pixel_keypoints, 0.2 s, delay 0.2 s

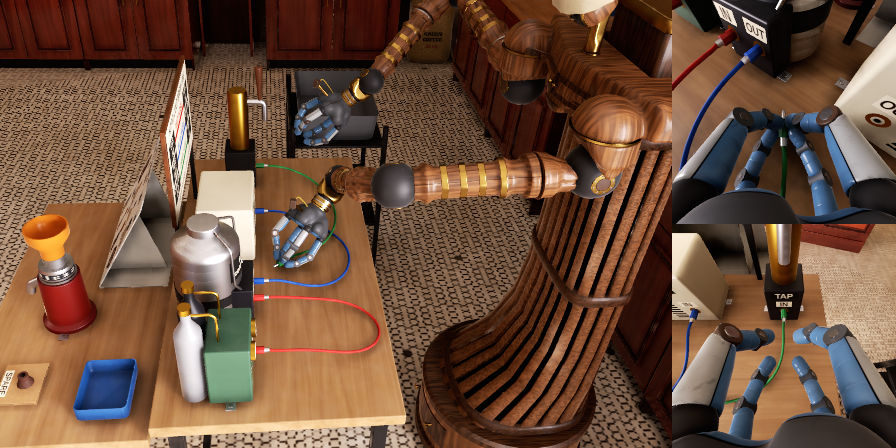R -108 -307 2141, -79 53 31, 37 0 93, 44, tips 0 -32 179, 32 0 179, 0 32 179, -32 0 179. L -154 100 1839, -58 82 -6, -80 -58 -18, 15, tips 0 16 175, 13 0 173, 5 -19 176, -18 4 176. Base. Camera 1216, 4 -80 -59

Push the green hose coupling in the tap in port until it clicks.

R495330500464360502471364498t500500500i500500500m500500500r499500500 L473483492446530493452536492t500500499i500500499m495506497r506496496 B500500500
